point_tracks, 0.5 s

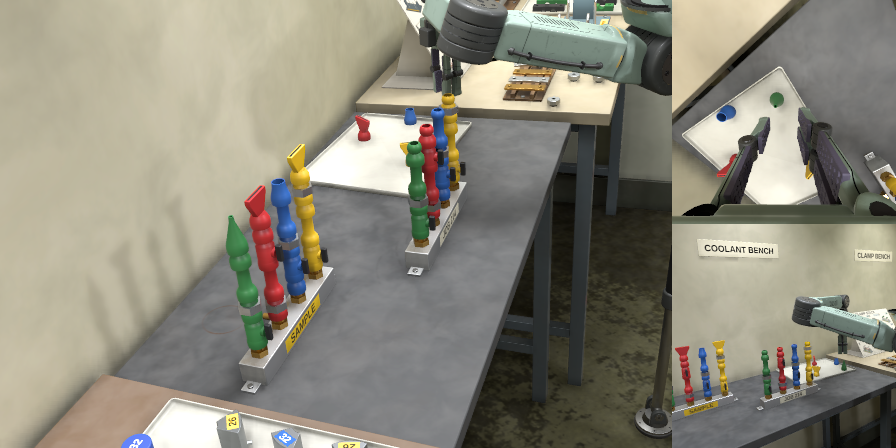R 234 -297 1672, 12 86 49, 49 38 -78, 35. Base. Camera 717, -12 -86 -50
0: (440.7, 30.3, 1.612)
1: (436.0, 82.1, 1.693)
2: (451.5, 88.3, 1.650)
base: (0.000, 0.000, 0.000)

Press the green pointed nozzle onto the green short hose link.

0: (441.4, 39.1, 1.638)
1: (436.5, 89.5, 1.720)
2: (452.0, 95.9, 1.677)
